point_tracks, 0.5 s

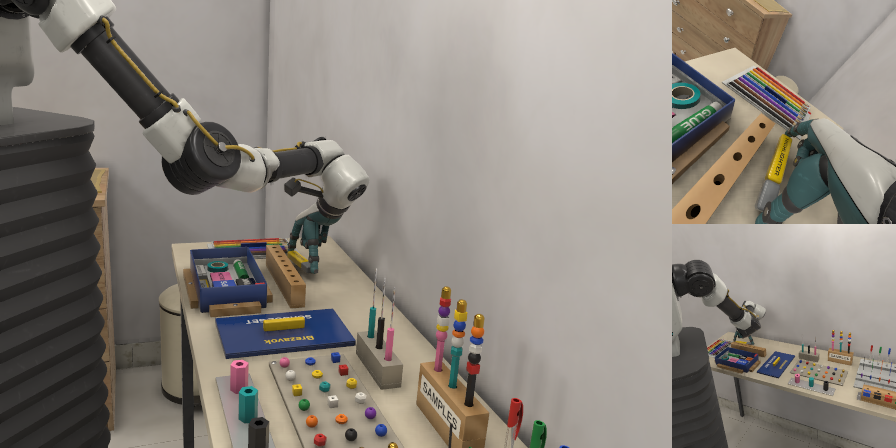R -69 74 1342, -17 96 22, -41 -27 87, 77, tips 15 -17 121, 21 107 123, 6 43 74, -10 41 66, -21 39 60. Base. Camera 494, 5 -95 -29
0: (311.6, 203.0, 1.316)
1: (311.0, 265.3, 1.300)
2: (294.4, 250.7, 1.385)
3: (0.015, -0.017, 0.121)
4: (0.021, 0.107, 0.123)
5: (0.006, 0.043, 0.074)
6: (-0.010, 0.041, 0.066)
7: (-0.021, 0.039, 0.060)
base: (0.000, 0.000, 0.000)

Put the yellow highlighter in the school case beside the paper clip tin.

0: (312.0, 195.9, 1.309)
1: (308.7, 257.2, 1.300)
2: (295.3, 244.9, 1.372)
3: (0.015, -0.015, 0.122)
4: (0.021, 0.104, 0.124)
7: (-0.021, 0.039, 0.059)
